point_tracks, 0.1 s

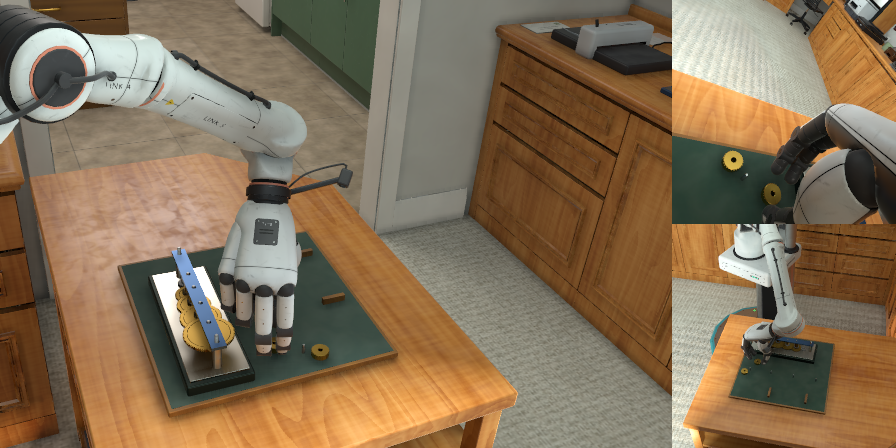R -91 159 1127, -7 85 53, -1 53 -85, 38, tips 21 37 176, 34 96 178, 9 96 178, -14 57 94, -30 55 85. Base. Camera 792, 7 -85 -53
0: (276.5, 263.6, 1.064)
1: (275.8, 316.6, 1.152)
2: (272.7, 341.4, 1.103)
3: (0.021, 0.037, 0.176)
4: (0.034, 0.096, 0.178)
5: (0.009, 0.096, 0.178)
6: (-0.014, 0.057, 0.094)
7: (-0.030, 0.055, 0.085)
base: (0.000, 0.000, 0.000)

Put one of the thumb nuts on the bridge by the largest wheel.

0: (276.1, 266.4, 1.067)
1: (275.4, 319.0, 1.155)
2: (272.4, 344.0, 1.106)
3: (0.021, 0.038, 0.177)
6: (-0.014, 0.058, 0.094)
7: (-0.030, 0.056, 0.084)
